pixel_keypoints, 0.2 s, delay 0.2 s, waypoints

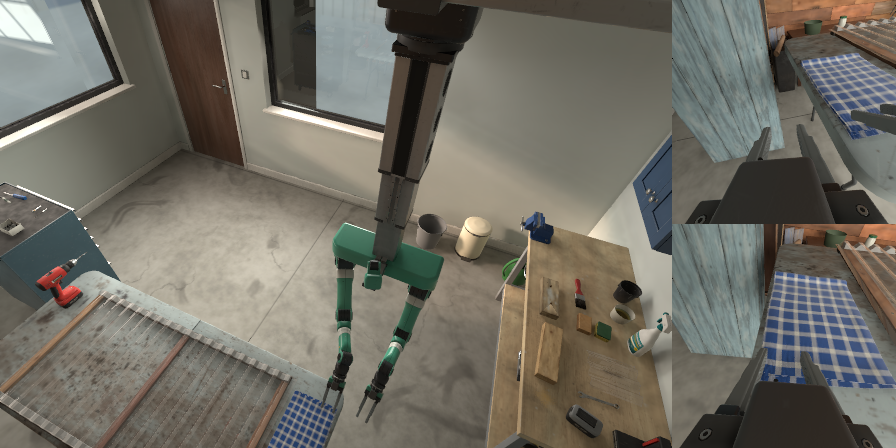R -37 880 1651, -34 94 -8, -92 -31 26, 48. L 124 899 1603, -47 87 -15, -85 -39 36, 36. Base. Camera 2569, 3 -71 -70

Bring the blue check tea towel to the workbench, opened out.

R500738501498778504485769504 B500500500
